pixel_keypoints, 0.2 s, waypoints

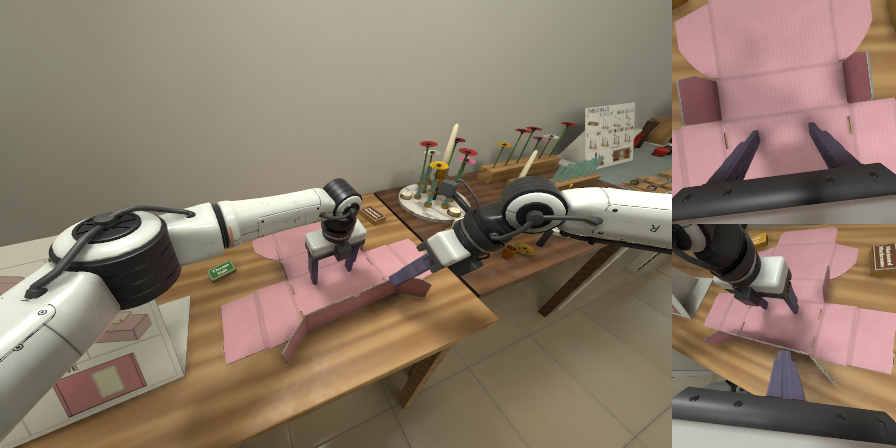R 128 115 469, -49 55 68, 78 -8 62, 0. L -11 129 601, -8 67 74, 90 -27 34, 90. Camera 488, 0 -79 -62

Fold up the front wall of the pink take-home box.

R629541518581587512586584510 L498535516513564513476585514
